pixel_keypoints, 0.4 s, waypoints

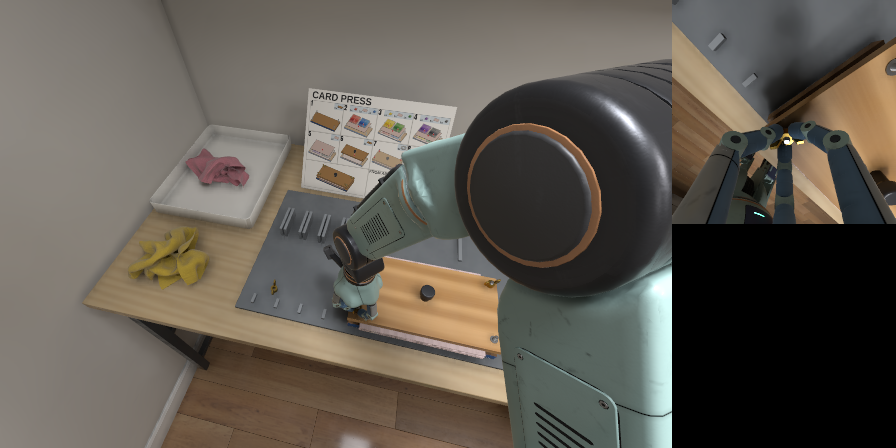R 44 182 691, 1 62 78, 98 -14 10, 11, tips 0 -10 146, 12 7 146, -14 9 147. Base. Camera 738, 0 -61 -79

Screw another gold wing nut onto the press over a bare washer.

R522582503516615511523624494t499503499i490498496m511493495 B500500500
